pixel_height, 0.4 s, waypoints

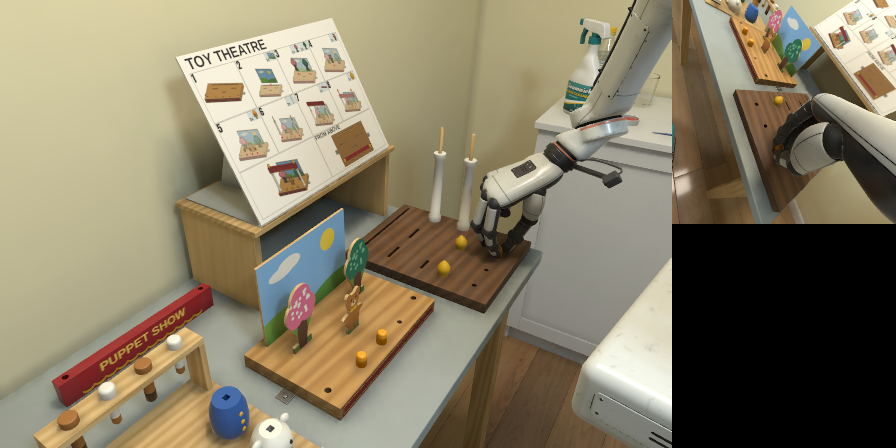R 323 583 902, -6 100 7, -99 -6 -9, 3, tips 22 54 176, 34 81 178, 9 77 177, -14 57 85, -30 58 77. Base. Camera 610, -1 50 86, 100 2 0

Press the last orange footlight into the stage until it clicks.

R499244027500500500497t501510497i499494498m499495498r499501496l499502495
